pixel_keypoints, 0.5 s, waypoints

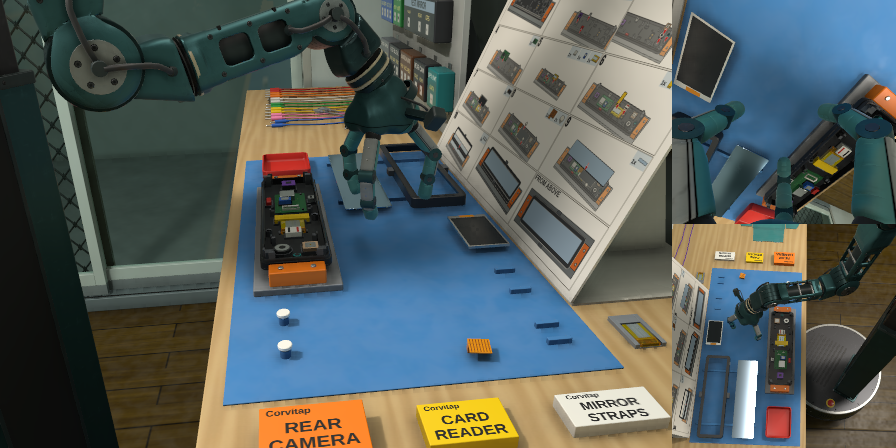R 64 -41 801, 4 91 41, -98 11 -14, 93, tips 0 -60 152, 46 26 152, -45 26 152. Base. Camera 370, -2 -91 -41

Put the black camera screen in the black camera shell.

R615315515649438510578449519t500509500i496498500m503498500 B500500500
